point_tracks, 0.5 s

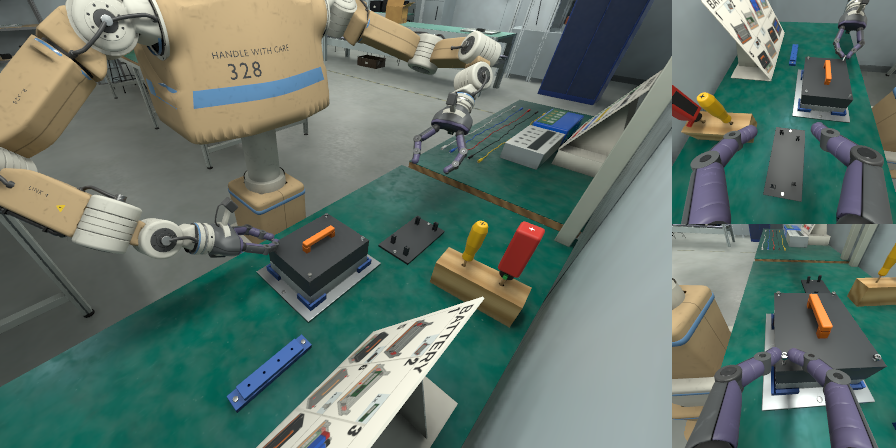R -149 36 686, 66 5 75, 64 49 -60, 6, tips 0 -11 146, 0 11 146. L 229 -146 718, -46 89 -9, -81 -38 44, 62, tips 0 40 146, 0 -39 146. Base. Camera 578, 2 -78 -63
0: (220.3, 238.0, 0.597)
1: (267.3, 235.8, 0.694)
2: (272.9, 241.5, 0.678)
3: (0.000, -0.011, 0.146)
4: (0.000, 0.011, 0.146)
10: (452.0, 119.3, 0.728)
11: (414.8, 157.4, 0.736)
12: (447.7, 167.3, 0.700)
13: (0.000, 0.040, 0.146)
14: (0.000, -0.039, 0.146)
base: (0.000, 0.000, 0.000)

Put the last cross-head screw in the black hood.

0: (221.2, 239.9, 0.600)
1: (268.4, 238.1, 0.696)
2: (272.8, 242.6, 0.684)
3: (0.000, -0.008, 0.145)
4: (0.000, 0.008, 0.145)
10: (452.0, 119.3, 0.728)
11: (414.7, 157.4, 0.736)
12: (447.7, 167.3, 0.699)
base: (0.000, 0.000, 0.001)
